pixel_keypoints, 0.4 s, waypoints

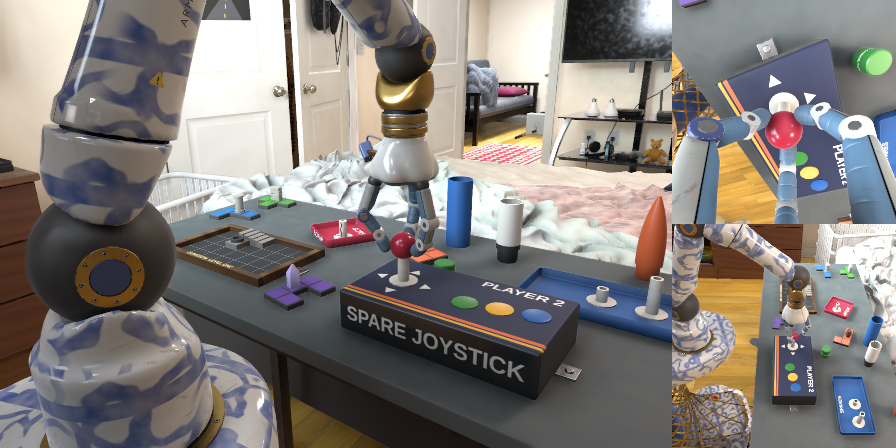R 93 25 710, 3 95 31, 100 -3 -1, 31, tips 0 -23 146, 22 7 146, -19 16 146. Base. Camera 367, -4 -95 -31

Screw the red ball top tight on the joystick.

R566397499553522510578527491t500510496i485503495m507482494 B500500500
